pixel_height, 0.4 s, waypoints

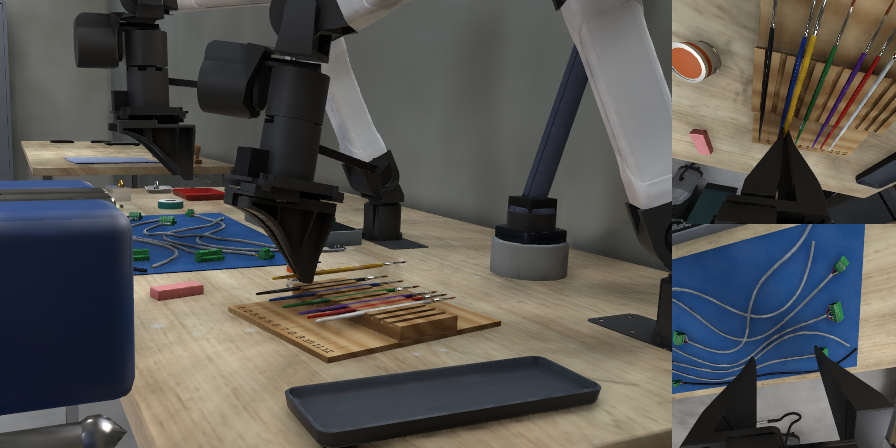R -222 81 1025, 2 100 2, 42 1 -91, 75. L -26 156 701, -14 98 -11, 58 -2 -82, 2. Camera 197, 0 15 99, 100 -3 0

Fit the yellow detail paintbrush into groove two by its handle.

L299275035499500500498
